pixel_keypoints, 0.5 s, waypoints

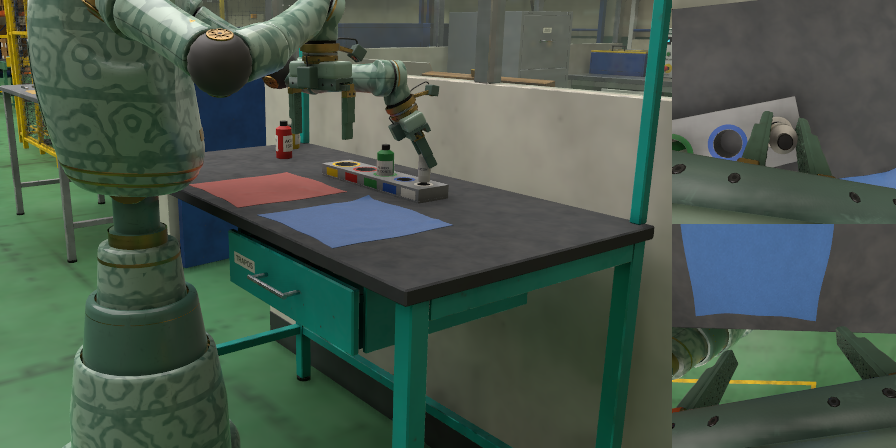R -26 -170 1315, 1 96 26, 76 16 -63, 110. L 209 -143 1645, 46 83 32, 19 26 -95, 26. Base. Camera 1242, 0 -96 -26

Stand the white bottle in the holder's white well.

R483257500 L567341501593413503588409500 B500500500
